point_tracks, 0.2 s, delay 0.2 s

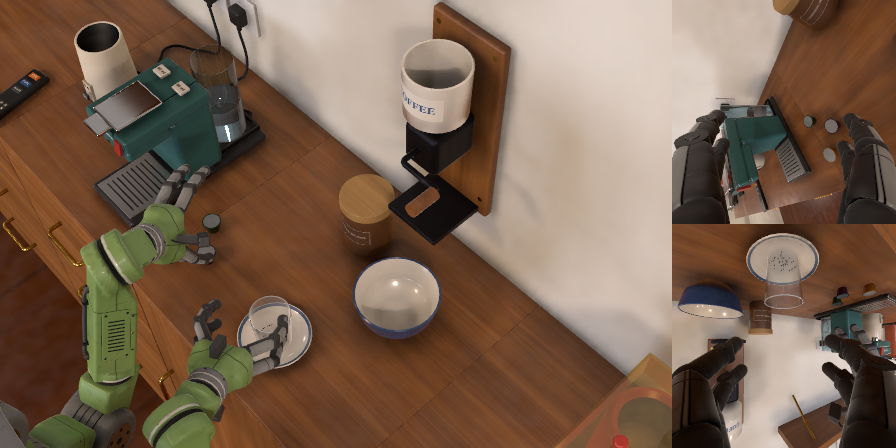R -136 154 1478, 29 -48 83, -96 -20 22, 91, tips 18 -54 147, 18 53 147, -18 54 147, -18 -54 147. L -232 -15 1588, 34 -28 90, 1 96 29, 126, tips 18 74 147, 18 -74 147, -18 -74 147, -18 74 147. Camera 1451, -5 -59 -80
0: (216.7, 369.6, 1.378)
1: (281.1, 330.6, 1.466)
2: (213.5, 314.8, 1.490)
3: (0.018, -0.054, 0.147)
4: (0.018, 0.053, 0.147)
5: (-0.018, 0.054, 0.147)
6: (-0.018, -0.054, 0.147)
10: (158.3, 234.6, 1.480)
11: (196.9, 255.4, 1.610)
12: (192.6, 170.8, 1.567)
13: (0.018, 0.074, 0.147)
14: (0.018, -0.074, 0.147)
15: (-0.018, -0.074, 0.147)
16: (-0.018, 0.074, 0.147)

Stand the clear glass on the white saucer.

done
